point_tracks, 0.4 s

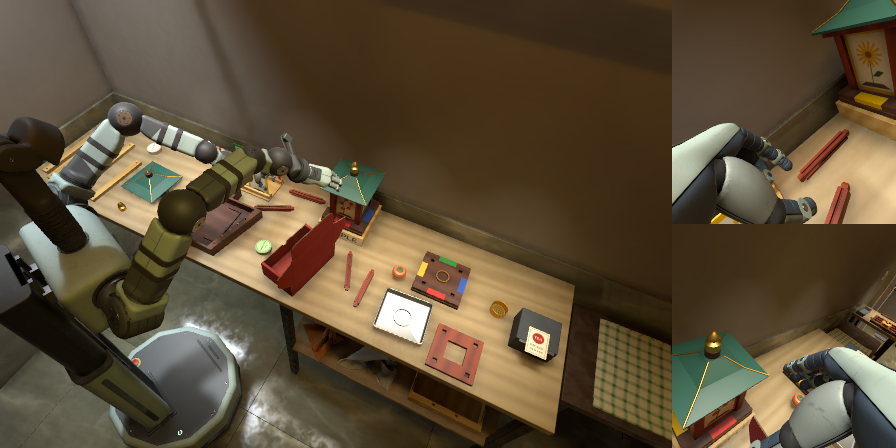R -41 -126 1163, 2 17 99, 99 11 -4, 81, tips 13 -10 103, 18 89 104, 3 90 105, -11 90 102. L -236 -143 1411, 31 66 68, -55 71 -44, 20, tips 12 -17 104, 13 -62 106, 5 -37 62, -9 -34 56. Base. Camera 1204, 3 -61 -79
0: (318.2, 166.8, 1.045)
1: (303.5, 177.7, 1.165)
2: (338.0, 181.2, 1.161)
3: (0.013, -0.010, 0.103)
4: (0.018, 0.089, 0.104)
5: (0.003, 0.090, 0.105)
6: (-0.011, 0.090, 0.102)
10: (252.6, 155.9, 1.330)
11: (264.5, 186.1, 1.403)
12: (271.5, 178.5, 1.420)
13: (0.012, -0.017, 0.104)
14: (0.013, -0.062, 0.106)
15: (0.005, -0.037, 0.062)
16: (-0.009, -0.034, 0.056)
base: (0.000, 0.000, 0.000)

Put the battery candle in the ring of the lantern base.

0: (318.2, 166.8, 1.045)
1: (303.5, 177.7, 1.165)
2: (337.9, 181.2, 1.161)
10: (256.8, 168.9, 1.373)
11: (272.4, 196.3, 1.445)
12: (276.5, 188.0, 1.466)
14: (0.012, -0.062, 0.105)
16: (-0.008, -0.034, 0.056)
